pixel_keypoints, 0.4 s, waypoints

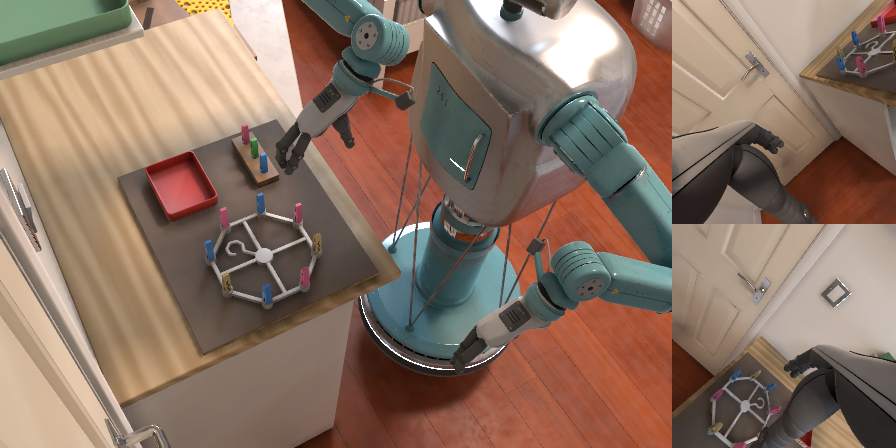R -29 -116 1200, -6 56 83, -88 37 -31, 96, tips 15 -12 123, 21 106 124, 4 106 125. L 251 206 1197, -6 56 83, 88 -37 31, 96, tips 15 12 123, 21 -106 124, 4 -106 125. Base. Camera 1245, 6 -56 -82

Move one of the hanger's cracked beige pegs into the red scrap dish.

R485319501512377501451412500 L666632500676660500620704500 B508528502
